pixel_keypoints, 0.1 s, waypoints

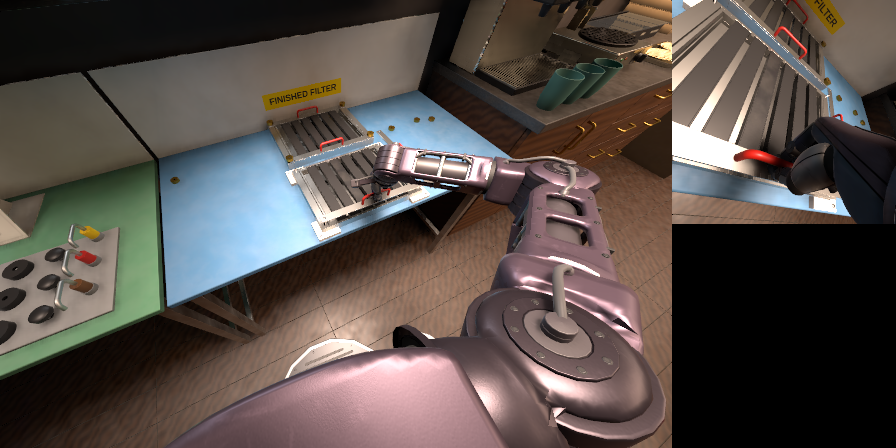R 122 -80 664, 14 66 74, -4 -74 67, 0, tips 13 37 103, 20 39 104, 5 37 103, -8 36 47, -18 35 43. Base. Head -20 56. Camera 574, 0 -56 -83

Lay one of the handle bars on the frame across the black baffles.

R540408500540463502539456502t508540469i495488494m498484489r500500500l501499501 B500501500 E501500
